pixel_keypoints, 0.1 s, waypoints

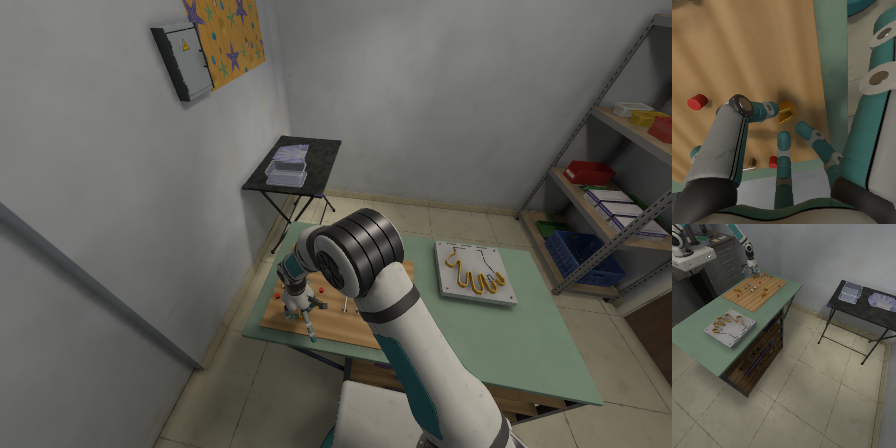R -126 311 881, 0 71 70, -99 11 -11, 31, tips 0 -24 146, 113 -36 129, 13 19 147, -14 19 147, -110 -35 132. Base. Head 11 44. Camera 1713, 0 -72 -70

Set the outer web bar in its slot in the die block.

R462605516470630513459632515t500501500i500500500m499498500r502498500l497499497 B500500500
